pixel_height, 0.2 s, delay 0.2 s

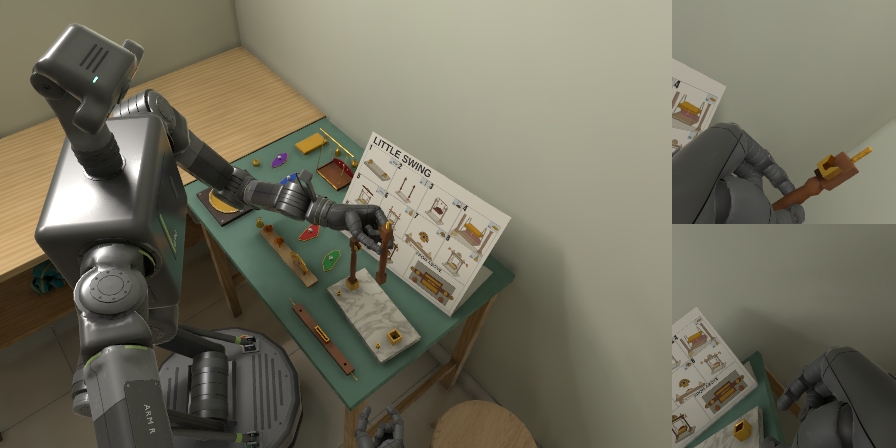R 83 962 320, -1 31 95, 100 -2 2, 15, tips 15 26 124, 15 68 125, 7 44 74, -10 40 66, -22 39 60. L 96 781 585, 46 5 -88, -89 4 -46, 2, tips 16 -33 124, 16 -57 125, 6 -45 63, -10 -43 56, -22 -42 51. Base. Camera 1110, 0 77 63, 100 0 0

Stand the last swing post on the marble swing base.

R378411148500500500501t500500500i500500500m500500500r500500500l500500500 L391284246496495507498t501485495i503514495m500501500r500501500l501501500 B500500500
